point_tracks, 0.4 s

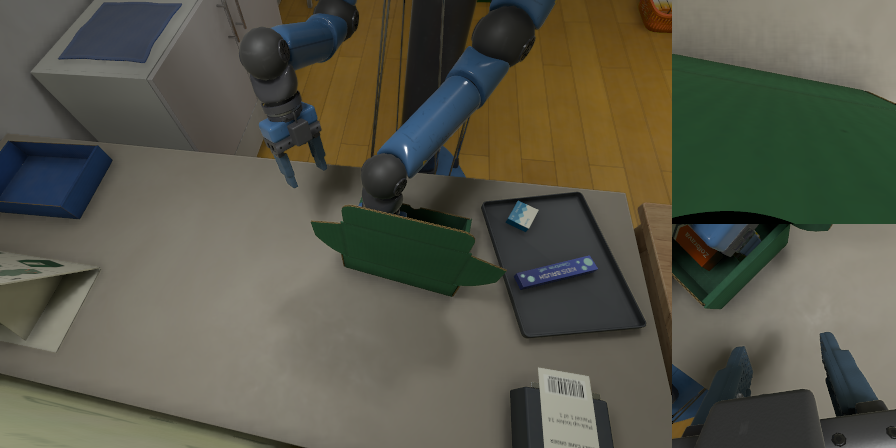R -59 -104 694, 24 73 64, -79 53 -31, 60. L 88 60 758, 4 62 78, -94 -23 23, 62. Base. Camera 719, -9 -48 -87
0: (285.1, 114.3, 0.617)
1: (321.4, 160.9, 0.706)
2: (288.2, 180.6, 0.681)
10: (379.1, 215.2, 0.665)
11: (357.9, 246.2, 0.768)
12: (394.6, 255.6, 0.749)
base: (0.000, 0.000, 0.000)

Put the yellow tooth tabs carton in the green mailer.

0: (285.2, 114.2, 0.616)
1: (321.5, 160.8, 0.706)
2: (288.3, 180.6, 0.681)
10: (379.1, 215.4, 0.665)
11: (356.0, 245.9, 0.769)
12: (396.3, 256.3, 0.748)
